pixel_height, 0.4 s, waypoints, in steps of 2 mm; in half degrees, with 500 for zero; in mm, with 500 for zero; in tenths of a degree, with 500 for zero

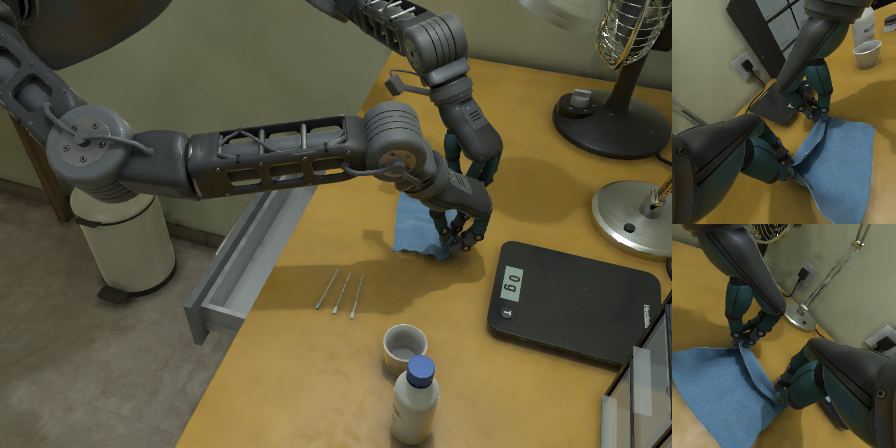R 166 622 596, -1 100 4, 99 0 13, 0, tips 15 39 125, 21 53 126, 3 52 125, -12 47 122. L 196 620 698, -2 100 -3, -67 0 75, 0, tips 16 -41 125, 22 -53 126, 4 -51 126, -12 -47 121. Base. Camera 1561, 0 71 70, 100 0 0

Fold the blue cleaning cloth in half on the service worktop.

R449234469500500500533t500482499i500520500m501520500r499525500 L460186469500500500533t499520499i498482500m500480500r499477501
